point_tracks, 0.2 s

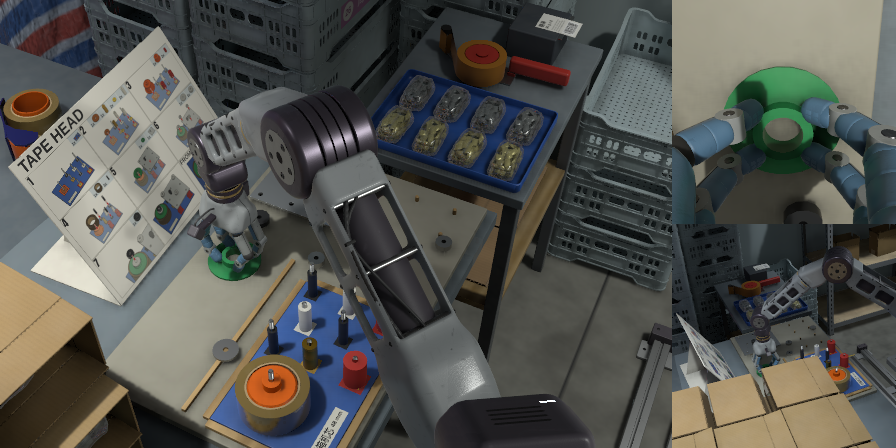R -178 51 1523, 0 69 72, -85 -38 37, 25, tips 18 -21 146, 18 20 147, -18 20 147, -18 -22 147. Base. Camera 1169, 0 -69 -72
0: (225.9, 203.4, 1.436)
1: (242.9, 257.3, 1.514)
2: (221.9, 247.0, 1.531)
3: (0.018, -0.021, 0.146)
4: (0.018, 0.020, 0.147)
5: (-0.018, 0.020, 0.147)
6: (-0.018, -0.022, 0.147)
base: (0.000, 0.000, 0.000)

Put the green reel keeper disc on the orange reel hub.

0: (225.9, 203.4, 1.436)
1: (239.0, 255.4, 1.517)
2: (225.8, 248.9, 1.528)
3: (0.018, -0.013, 0.144)
4: (0.018, 0.007, 0.142)
5: (-0.018, 0.010, 0.143)
6: (-0.018, -0.008, 0.142)
